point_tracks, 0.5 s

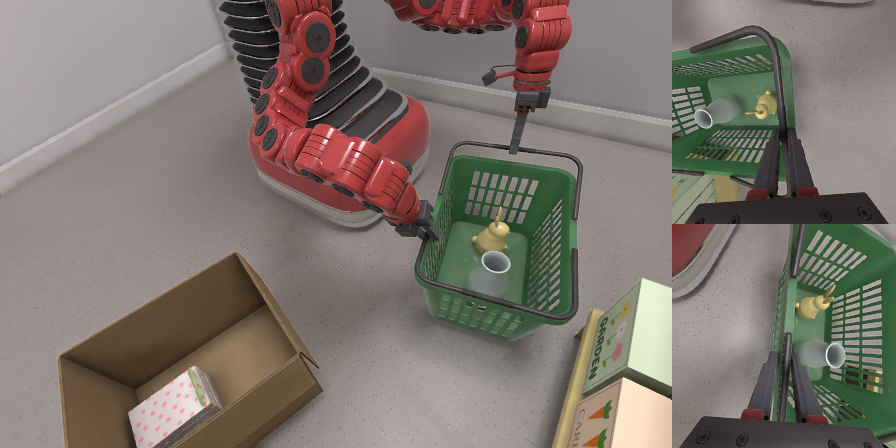R 202 23 722, 53 37 76, 82 0 -57, 19. L 419 -181 779, 10 78 62, 41 -60 69, 10. Camera 795, -14 -64 -75
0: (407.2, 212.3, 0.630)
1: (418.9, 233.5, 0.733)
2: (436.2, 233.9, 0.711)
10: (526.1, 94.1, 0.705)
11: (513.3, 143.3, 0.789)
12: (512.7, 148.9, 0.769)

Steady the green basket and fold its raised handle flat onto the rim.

0: (407.0, 212.2, 0.631)
1: (420.8, 233.6, 0.731)
2: (434.5, 233.9, 0.713)
10: (521.6, 108.8, 0.727)
11: (510.2, 153.1, 0.816)
12: (509.4, 158.5, 0.800)
